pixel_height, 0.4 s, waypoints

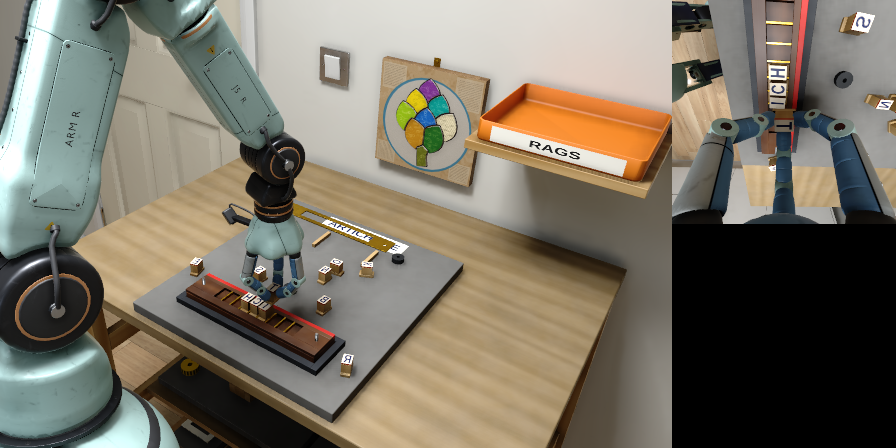R -77 633 801, 1 100 1, 88 -1 48, 15, tips 0 -18 146, 16 9 146, -8 4 142. Base. Camera 739, 2 53 85, 100 -4 0

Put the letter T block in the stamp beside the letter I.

R276306082500506500485t500508496i493490495m501500500 B500500500
